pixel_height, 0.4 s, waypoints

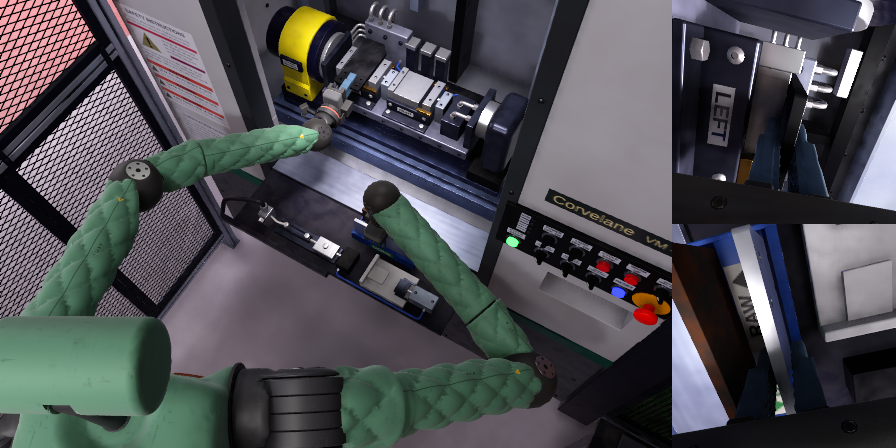R -5 1410 692, 1 100 -1, -54 -1 -84, 14. L -76 1282 1130, 48 0 88, 0 -100 0, 8. Base. Camera 1468, -8 88 47, 100 9 0

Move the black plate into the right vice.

R384237064500500500508 L351077194500500500492 B500500500
